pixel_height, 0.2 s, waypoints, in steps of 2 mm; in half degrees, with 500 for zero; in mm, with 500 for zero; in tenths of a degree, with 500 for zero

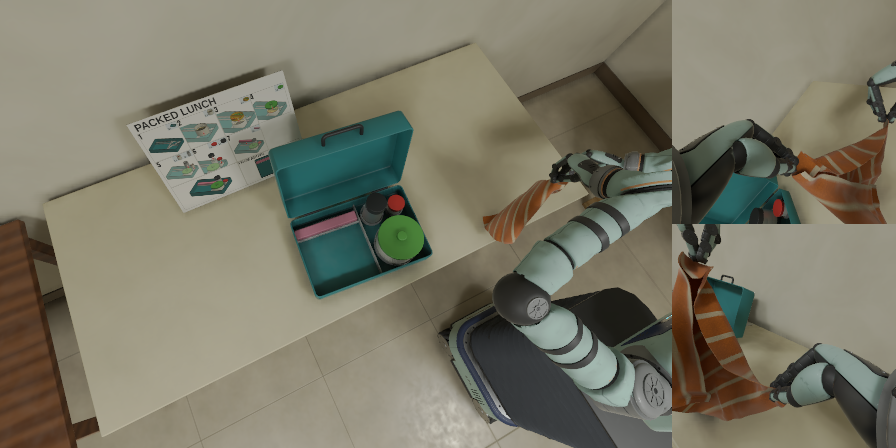R 677 837 433, -53 82 -21, -59 -18 79, 0, tips 11 33 105, 18 41 105, 4 41 106. L 542 708 356, -5 100 7, 32 8 -94, 0, tips 12 -38 105, 20 -41 105, 4 -38 105. Base. Camera 1823, 5 95 32, 100 -5 0

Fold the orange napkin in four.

R579172503506492489500t503517494i499492497m500494497 L557182556499511500500t502487495i497509496m500503499 B500500500
